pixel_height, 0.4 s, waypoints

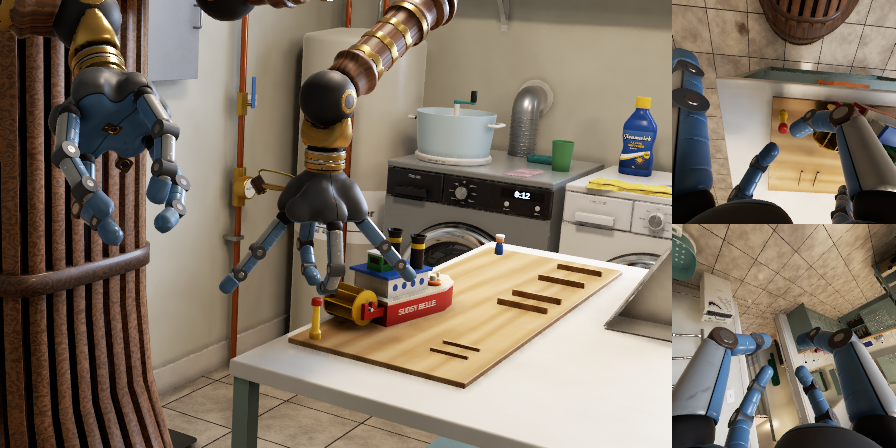R -200 219 1010, 34 67 -66, 65 -68 -35, 56, tips 0 -38 179, 38 0 179, 0 38 179, -38 0 179. L -3 411 1413, 0 100 0, -32 0 95, 28, tips 0 24 163, 138 0 164, 0 -24 163, -145 0 158. Base. Camera 498, 1 22 98, 100 -6 0

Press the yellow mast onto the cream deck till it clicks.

R132209278500500500499i500500500m500500500r500500500 L317290083499500500501t500500500i507500493m500500500r499500499 B500500500
